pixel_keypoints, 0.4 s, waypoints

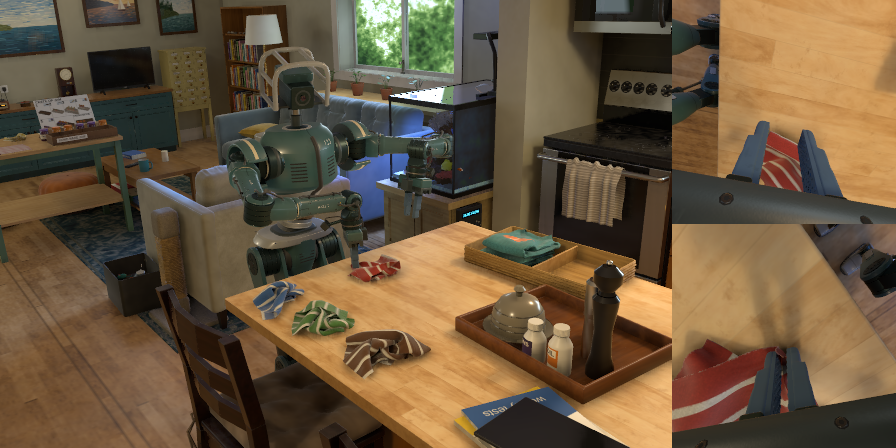R 61 125 2124, 9 95 30, -14 -29 95, 8. L 246 -36 2175, -9 97 22, 59 23 -77, 30. Base. Camera 843, -5 -94 -33

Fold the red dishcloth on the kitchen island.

R515500497519554500517552496 L578428500 B500500500
